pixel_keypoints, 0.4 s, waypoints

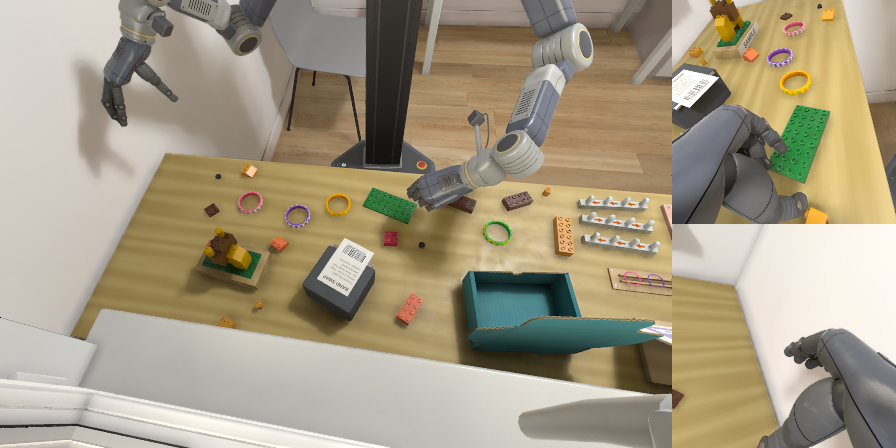R -412 -253 745, 6 58 81, -78 54 -33, 96, tips 15 -12 123, 21 106 124, 4 106 125, -13 107 122, -28 104 102. L 213 -77 821, -3 17 99, 96 -25 7, 29, tips 15 -16 125, 15 -77 125, 6 -44 74, -10 -40 66, -21 -39 60. Base. Camera 1521, -7 -49 -87

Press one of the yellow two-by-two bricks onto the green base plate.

R280246500337310500286344500 L605412489604445481586443492t500500500i500500500r500500500l500500500
